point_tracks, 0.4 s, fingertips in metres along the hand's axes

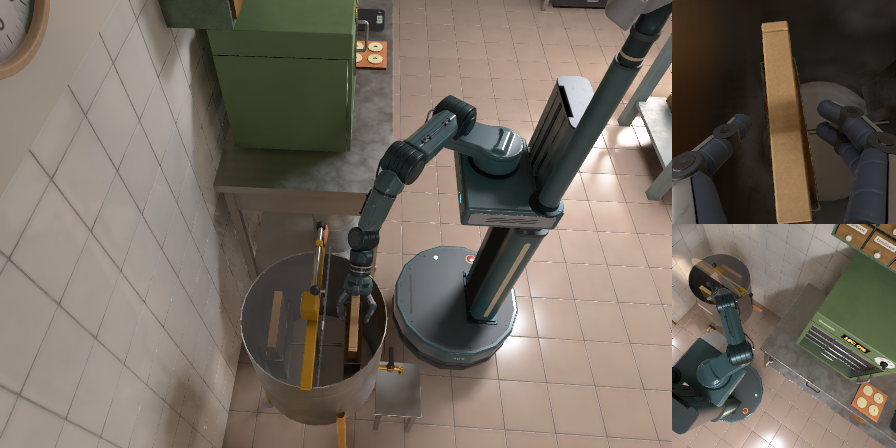R 52 260 1336, -10 98 19, -99 -11 8, 49, tips 0 -32 122, 10 31 123, -10 31 123. Camera 2132, -1 -57 -82
0: (358.3, 275.1, 1.314)
1: (366.1, 317.9, 1.333)
2: (341.5, 314.7, 1.339)
3 thumb: (0.000, -0.032, 0.122)
4 index: (0.010, 0.031, 0.123)
5 middle: (-0.010, 0.031, 0.123)

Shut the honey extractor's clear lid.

0: (358.6, 246.6, 1.262)
1: (367.4, 291.7, 1.281)
2: (340.4, 288.3, 1.287)
3 thumb: (0.000, -0.034, 0.122)
4 index: (0.010, 0.033, 0.123)
5 middle: (-0.010, 0.033, 0.123)
